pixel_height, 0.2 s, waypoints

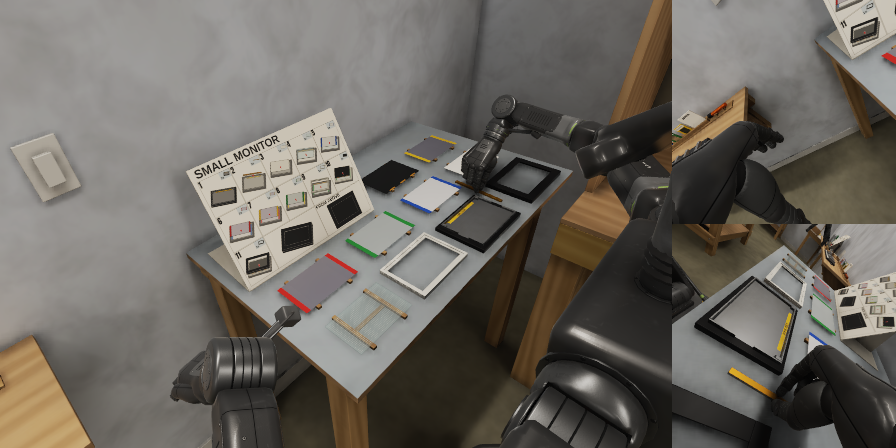R 365 690 1013, -3 100 -2, -76 -4 -65, 0, tips 16 37 125, 16 57 126, 6 44 74, -10 41 66, -21 39 59. L -212 603 341, 0 100 0, 82 0 -58, 96, tips 15 12 123, 21 -106 124, 4 -106 125, -13 -107 122, -28 -104 102. Base. Camera 706, -4 62 79, 100 7 0

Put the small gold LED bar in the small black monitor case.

R475185015500500500500t498500499i500498500m500500500r500500500l500500500 L225399103t500500500i500500500m500500500r500500500 B500500500
